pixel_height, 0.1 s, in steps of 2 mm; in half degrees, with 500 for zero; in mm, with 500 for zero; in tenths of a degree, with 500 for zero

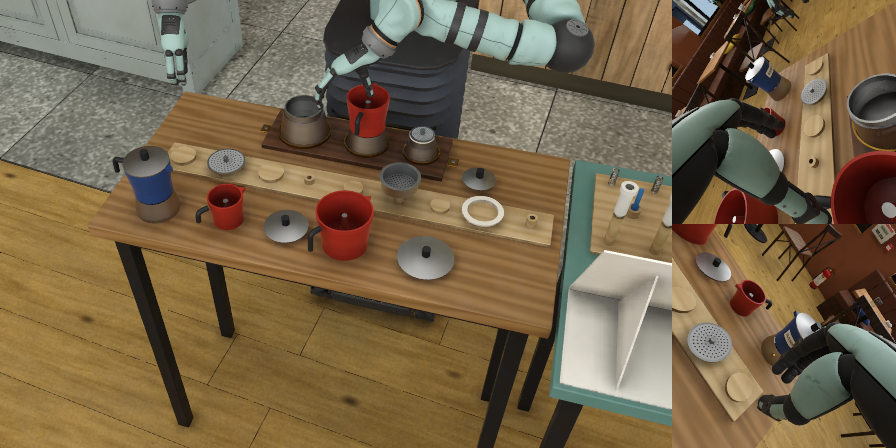R -308 816 1178, 0 100 0, -3 0 -100, 24, tips 13 21 104, 18 57 105, 4 58 105. L 7 820 1106, -5 100 -1, 95 5 30, 81, tips 13 11 103, 17 -90 104, 3 -90 105. Base. Camera 1788, -1 73 69, 100 1 0

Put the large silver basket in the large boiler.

R181073486500500500501t500500500i500500500m500500500 L365110483499490500500t500500500i500500501m500500500 B500500500
